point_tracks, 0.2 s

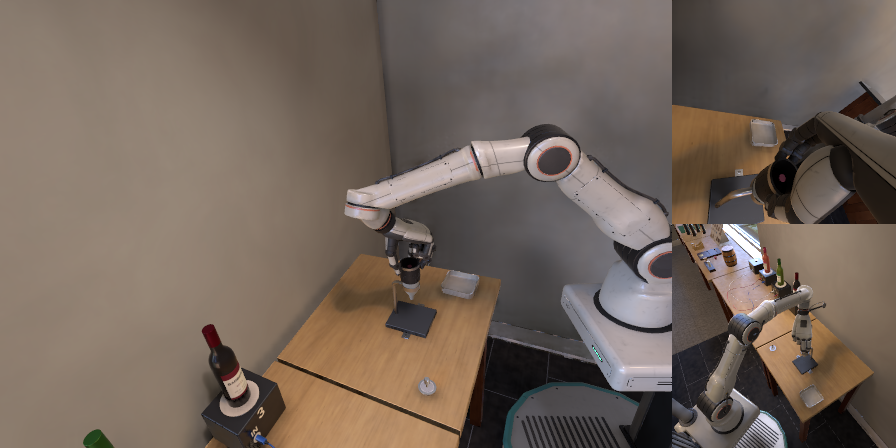R 220 122 1072, 16 87 48, 90 -32 29, 49, tips 21 29 177, 34 99 178, 9 101 178, -14 60 80, -31 59 73. Base. Camera 880, -16 -86 -48
0: (406.0, 229.4, 1.014)
1: (398.6, 268.0, 1.062)
2: (418.2, 259.8, 1.082)
3: (0.021, 0.029, 0.177)
4: (0.034, 0.099, 0.178)
5: (0.009, 0.101, 0.178)
6: (-0.014, 0.060, 0.080)
7: (-0.031, 0.059, 0.073)
base: (0.000, 0.000, 0.000)

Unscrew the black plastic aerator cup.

0: (405.9, 229.2, 1.013)
1: (403.9, 268.4, 1.054)
2: (413.1, 258.6, 1.088)
3: (0.023, 0.068, 0.166)
4: (0.032, 0.079, 0.173)
5: (0.008, 0.082, 0.172)
6: (-0.014, 0.062, 0.079)
7: (-0.031, 0.059, 0.072)
